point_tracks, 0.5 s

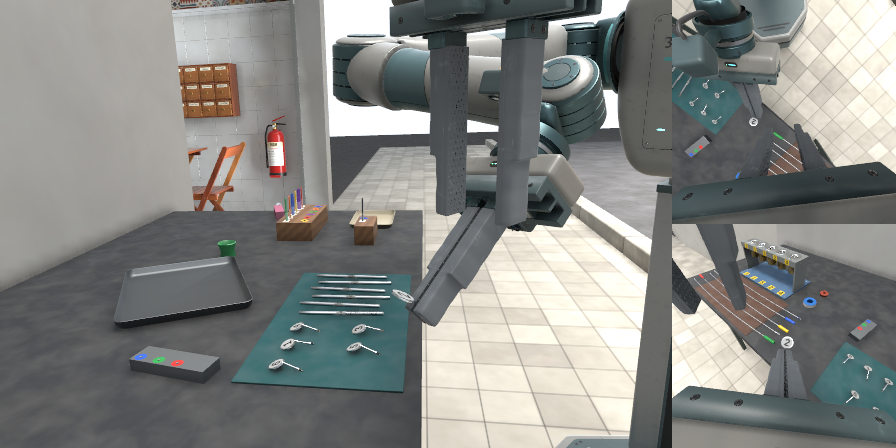R 83 76 452, -58 78 -21, -46 -10 88, 2. L 103 -16 356, 4 97 24, 66 16 -74, 38. Camera 322, -4 -97 -24
0: (493.4, 204.2, 0.478)
1: (433.2, 309.1, 0.442)
2: (418.2, 303.1, 0.462)
10: (483.9, 22.5, 0.327)
11: (516.1, 205.9, 0.335)
12: (445.4, 195.8, 0.378)

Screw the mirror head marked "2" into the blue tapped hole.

0: (552.4, 208.6, 0.443)
1: (488.5, 287.8, 0.376)
2: (466.2, 281.4, 0.391)
10: (484.2, 22.8, 0.327)
11: (516.3, 206.2, 0.335)
12: (445.5, 196.0, 0.378)
